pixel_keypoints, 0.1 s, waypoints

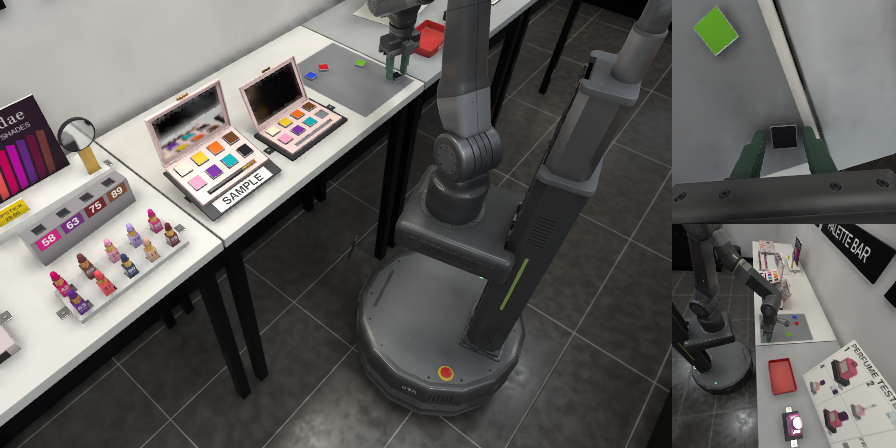R 177 -444 1458, -1 64 76, 84 -42 36, 41. Camera 1708, 1 -64 -77

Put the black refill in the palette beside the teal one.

R563216500553277502565269498
